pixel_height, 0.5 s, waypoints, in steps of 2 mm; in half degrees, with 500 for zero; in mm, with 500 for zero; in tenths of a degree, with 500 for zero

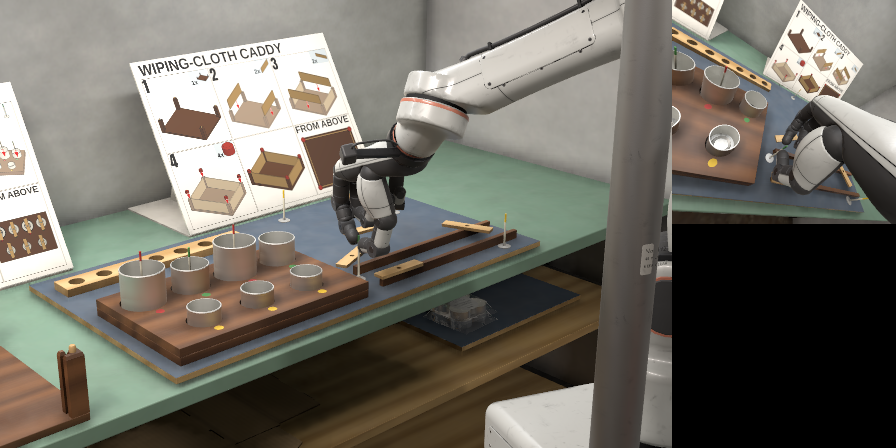R 31 556 1440, -5 99 10, -45 -11 89, 3, tips 24 49 154, 25 84 157, 9 62 105, -14 57 94, -31 56 84. Base. Camera 1413, 0 34 94, 100 1 0

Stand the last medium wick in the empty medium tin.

R359249428500500500497t500507500i501491500m500500500r500500500l501500500 B500500500
